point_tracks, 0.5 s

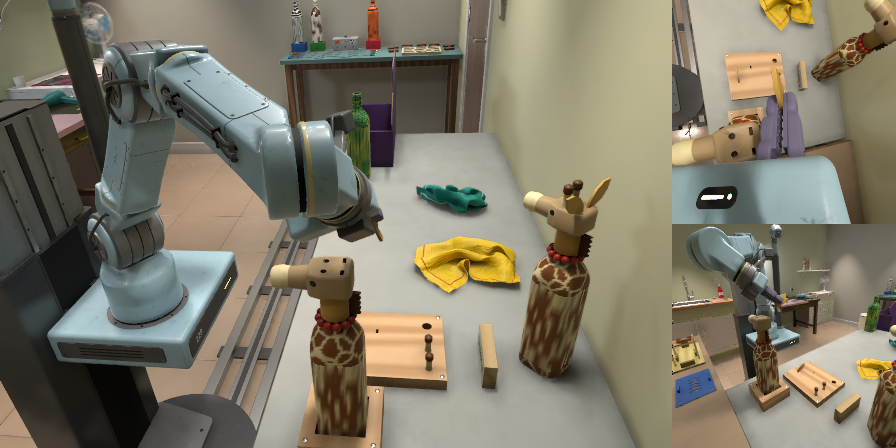R 44 -11 612, 41 19 89, 88 -34 -33, 3. Camera 666, -6 -87 -49
0: (330.5, 189.8, 0.505)
1: (362.3, 217.0, 0.616)
2: (378.5, 210.7, 0.609)

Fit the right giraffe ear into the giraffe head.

0: (292.1, 206.4, 0.506)
1: (331.6, 230.3, 0.616)
2: (345.6, 224.9, 0.610)
